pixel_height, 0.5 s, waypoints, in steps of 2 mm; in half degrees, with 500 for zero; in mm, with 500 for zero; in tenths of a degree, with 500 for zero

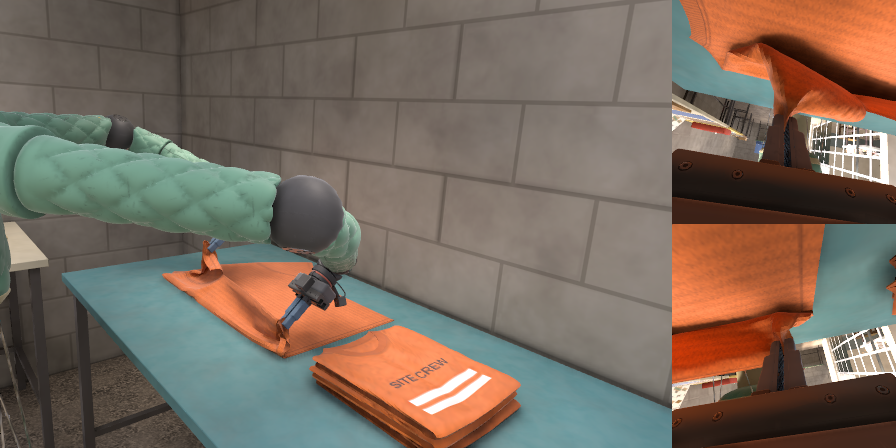R -90 478 1045, -57 64 -51, 67 0 -75, 4. L -367 423 1443, -58 64 -51, 67 0 -74, 4. Base. Camera 1343, 1 22 98, 100 -6 0

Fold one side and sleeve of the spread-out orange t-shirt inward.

R291327423496500504496 L223259436496501504496 B500500500
